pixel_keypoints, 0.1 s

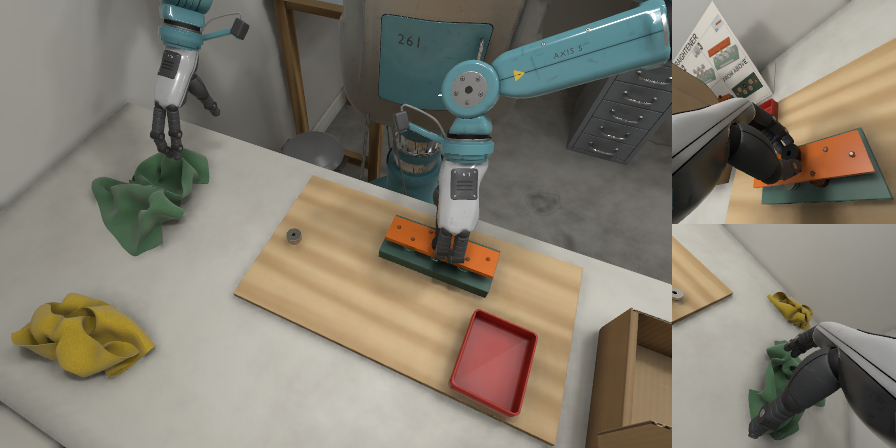R -250 -165 688, 5 56 82, -44 75 -49, 96, tips 15 -12 123, 21 106 124, 4 106 125. L 161 27 590, 5 56 83, 4 -83 56, 20, tips 15 -29 124, 21 -65 125, 4 -63 125. Base. Camera 592, -5 -56 -83

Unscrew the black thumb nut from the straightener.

R332271500 L621452499601516491610535507t502484495i499509497m500504498 B500500500
